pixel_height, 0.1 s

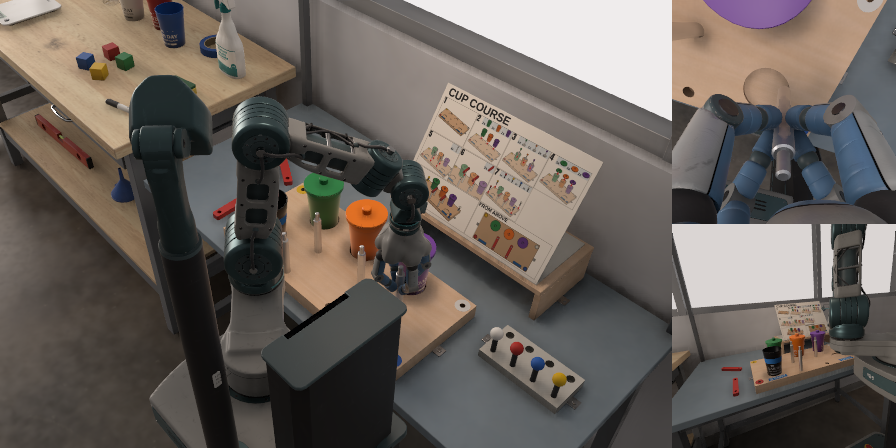R 130 1088 1002, 0 100 0, 33 0 -94, 13, tips 0 -16 156, 15 0 156, 0 16 156, -16 0 157. Base. Camera 1226, 0 68 74, 100 0 0

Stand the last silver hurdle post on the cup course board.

R373278129500500501487t500510495i479500488m500483491r521500487
